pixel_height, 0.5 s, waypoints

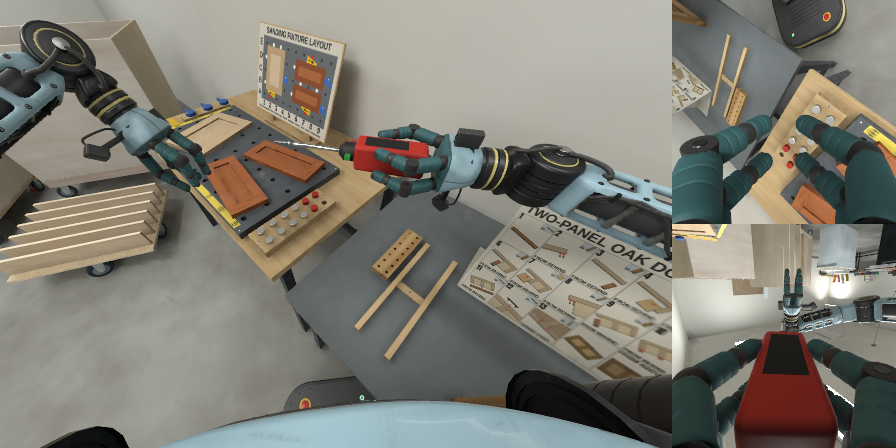R 74 206 301, -97 0 23, -23 -1 -97, 35, tips 19 -25 131, 19 26 130, -19 24 131, -19 -26 130. L -287 293 356, 49 86 -12, -84 50 21, 19, tips 19 17 131, 19 -17 131, -19 -18 131, -19 18 131. Base. Camera 663, 0 78 63, 100 0 0

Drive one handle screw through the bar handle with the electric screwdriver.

R382155457500500500485t499525491i499457474m499461481r499544473 L192176370t500500500i500500500m500500500r500500500 B499501476
